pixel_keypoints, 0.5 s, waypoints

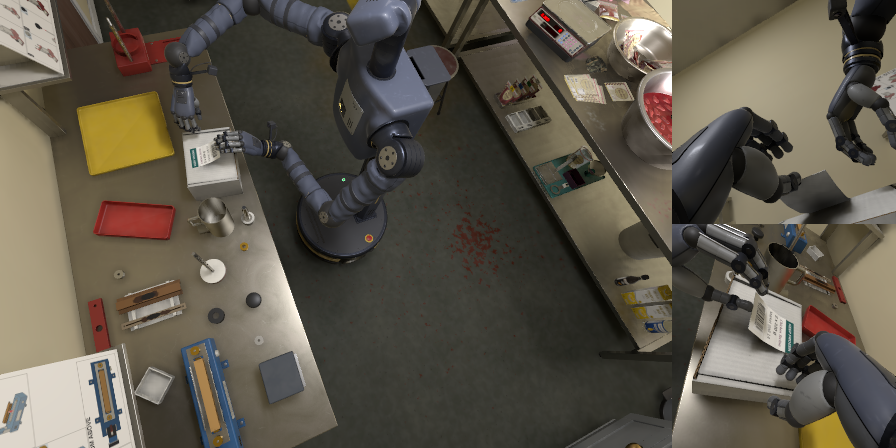R -482 -353 1179, -4 29 96, -9 95 -29, 28, tips 15 25 124, 21 68 126, 4 69 125, -13 69 121, -27 70 109. L -390 -272 1139, -98 17 -2, 2 21 98, 26, tips 15 -25 125, 21 -65 125, 4 -65 125, -13 -65 121, -28 -68 109. Base. Camera 2062, 11 -33 -94

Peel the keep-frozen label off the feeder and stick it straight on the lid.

R349315500363337501361359499t500500500i500500500m500500500l500500500 L421374514390387518384377510t499501499i500500500r500500500l500500500 B500500500
